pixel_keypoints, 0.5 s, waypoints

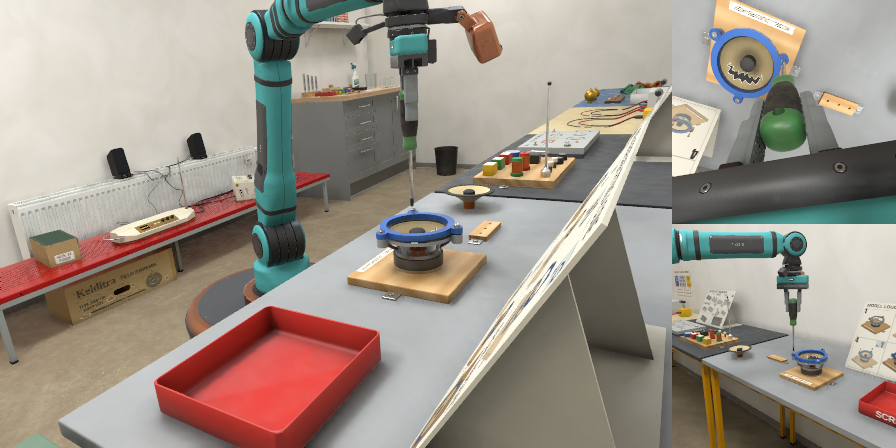R 125 -190 840, 8 95 30, 0 -30 95, 31. Camera 346, -8 -95 -30

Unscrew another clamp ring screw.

R569221499560334520582331477
